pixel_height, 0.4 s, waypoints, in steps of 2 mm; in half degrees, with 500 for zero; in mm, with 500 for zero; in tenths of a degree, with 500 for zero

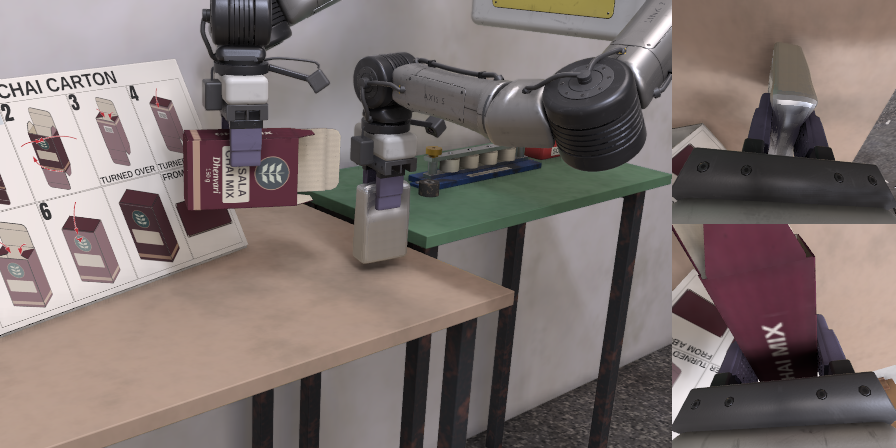R -114 278 1129, 0 100 0, 27 0 -96, 53. L 81 367 1241, 1 100 5, 46 4 -89, 23. Base. Camera 1277, 1 31 95, 100 -4 0

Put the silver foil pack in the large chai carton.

R241151499500500500498 L428191472529458491499 B500500500
